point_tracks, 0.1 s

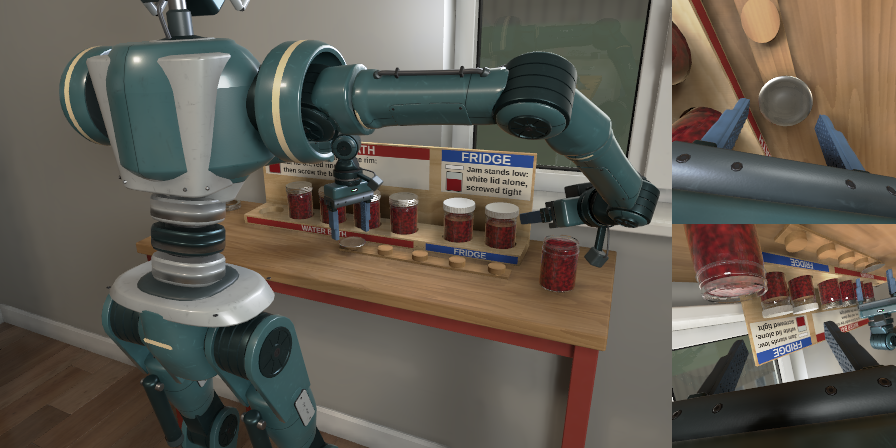R 403 -18 1027, -24 7 97, -96 15 -25, 88. L 35 15 1305, 5 93 35, -84 23 -49, 76. Base. Camera 531, -5 -93 -36
0: (591.5, 207.4, 0.911)
1: (571.5, 209.7, 1.041)
2: (522.6, 217.8, 1.014)
10: (347.3, 181.3, 1.262)
11: (332.7, 234.0, 1.281)
12: (365.7, 224.5, 1.328)
base: (0.000, 0.000, 0.000)

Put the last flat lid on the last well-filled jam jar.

0: (600.0, 236.2, 0.901)
1: (589.3, 225.2, 1.025)
2: (535.0, 230.8, 1.015)
10: (347.4, 181.3, 1.262)
11: (332.8, 234.0, 1.281)
12: (365.8, 224.5, 1.328)
